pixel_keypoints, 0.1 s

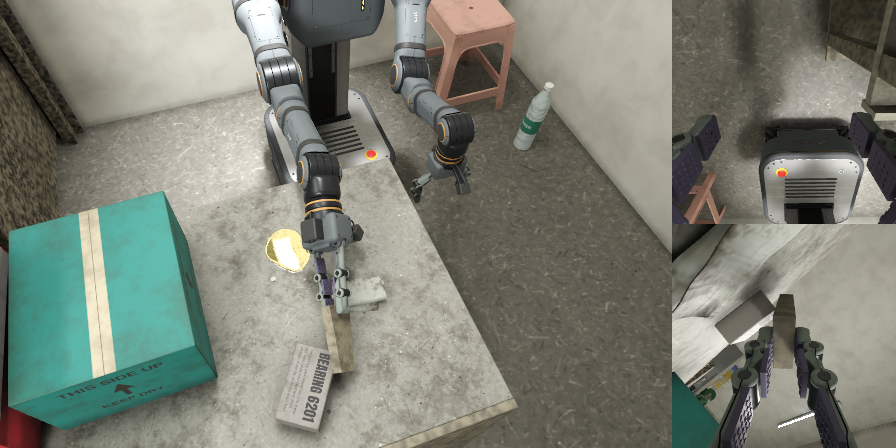R -2 130 804, 12 96 -24, 77 -24 -59, 17. L 255 -77 1236, -1 54 84, -95 27 -18, 106. Camera 1590, 1 -55 -84

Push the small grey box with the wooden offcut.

R489511500493618494502615506 L609407500577463500622444500
